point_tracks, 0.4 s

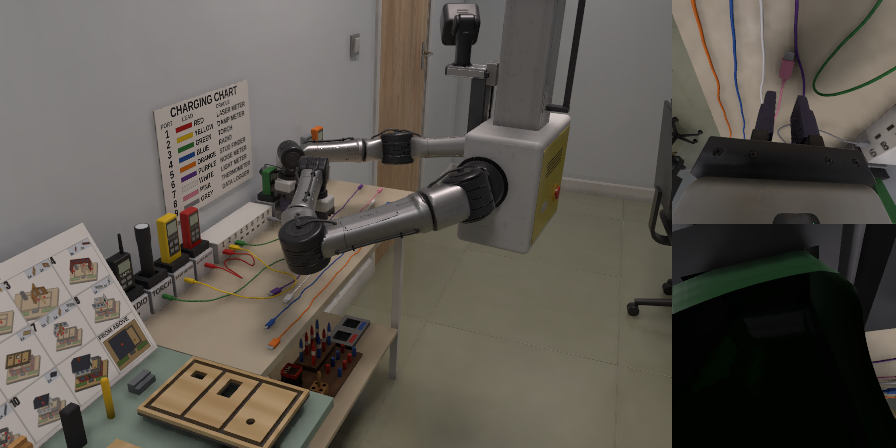R -148 -50 1902, -7 90 43, 40 -37 84, 11. L -57 19 1672, 0 91 41, -91 -16 37, 22. Base. Camera 768, 0 -91 -41
0: (288.9, 170.5, 1.850)
1: (285.0, 208.5, 1.889)
2: (289.7, 205.1, 1.915)
10: (313.4, 188.6, 1.623)
11: (307.3, 228.6, 1.680)
12: (321.2, 231.2, 1.664)
base: (0.000, 0.000, 0.000)

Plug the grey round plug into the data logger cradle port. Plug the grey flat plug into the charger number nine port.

0: (288.6, 170.6, 1.850)
1: (283.7, 209.3, 1.884)
2: (290.3, 204.4, 1.920)
10: (313.2, 188.5, 1.623)
11: (307.1, 228.5, 1.680)
12: (320.9, 231.1, 1.664)
